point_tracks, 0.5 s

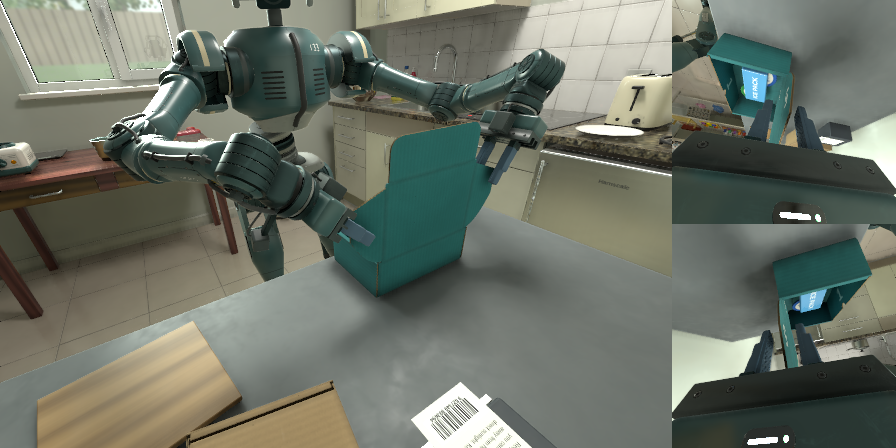R 36 13 490, 66 38 65, -52 -40 76, 32. L 300 -99 615, -39 90 20, 53 40 -75, 32. Base. Camera 1203, -4 -88 -47
0: (302.9, 198.6, 0.412)
1: (366.9, 238.1, 0.470)
2: (348.2, 224.5, 0.510)
10: (514.6, 116.3, 0.591)
11: (496.1, 177.6, 0.595)
12: (473.1, 170.5, 0.634)
base: (0.000, 0.000, 0.000)

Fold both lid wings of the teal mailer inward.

0: (302.6, 198.2, 0.411)
1: (360.7, 233.6, 0.481)
2: (353.5, 228.2, 0.497)
10: (514.6, 116.3, 0.591)
11: (488.8, 175.4, 0.607)
12: (479.9, 172.7, 0.622)
